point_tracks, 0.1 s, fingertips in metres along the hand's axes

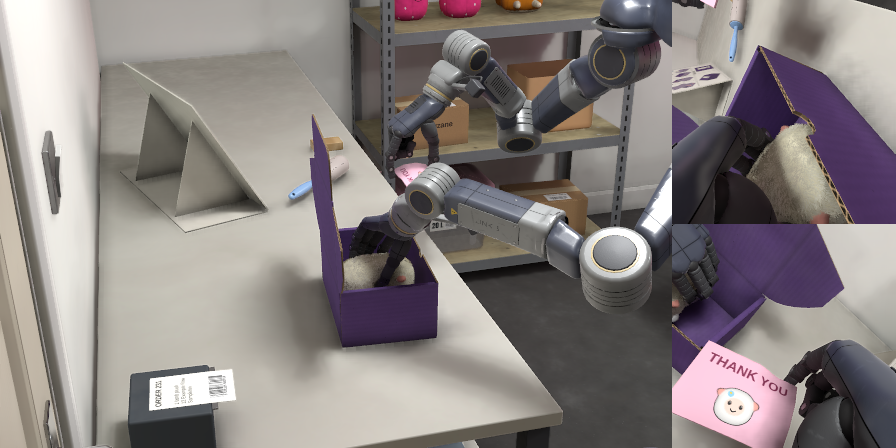R 142 -103 1734, 3 91 41, -95 15 -26, 41, tips 15 9 124, 15 86 125, 6 44 73, -10 41 65, -21 39 59. L 68 88 1568, -37 87 33, 14 40 -90, 48, tips 16 -16 125, 20 -78 126, 4 -79 125, -13 -77 122, -28 -75 110. Base. Camera 792, -3 -91 -41
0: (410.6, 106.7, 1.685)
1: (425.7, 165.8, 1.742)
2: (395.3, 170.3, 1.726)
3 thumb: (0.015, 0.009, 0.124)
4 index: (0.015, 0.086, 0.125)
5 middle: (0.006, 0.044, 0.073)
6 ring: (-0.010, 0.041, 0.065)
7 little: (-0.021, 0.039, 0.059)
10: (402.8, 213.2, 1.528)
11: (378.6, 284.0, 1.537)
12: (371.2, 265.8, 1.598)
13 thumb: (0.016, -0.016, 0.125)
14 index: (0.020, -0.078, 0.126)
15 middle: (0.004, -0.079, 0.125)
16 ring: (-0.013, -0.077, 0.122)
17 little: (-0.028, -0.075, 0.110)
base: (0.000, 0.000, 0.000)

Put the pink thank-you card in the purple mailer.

0: (410.5, 106.9, 1.685)
1: (425.1, 166.0, 1.742)
2: (395.7, 170.3, 1.727)
3 thumb: (0.015, 0.011, 0.124)
4 index: (0.015, 0.085, 0.125)
7 little: (-0.021, 0.039, 0.058)
10: (403.2, 225.2, 1.538)
11: (378.4, 293.6, 1.553)
12: (372.5, 278.6, 1.603)
13 thumb: (0.015, -0.022, 0.124)
14 index: (0.020, -0.075, 0.125)
15 middle: (0.004, -0.078, 0.125)
16 ring: (-0.012, -0.074, 0.122)
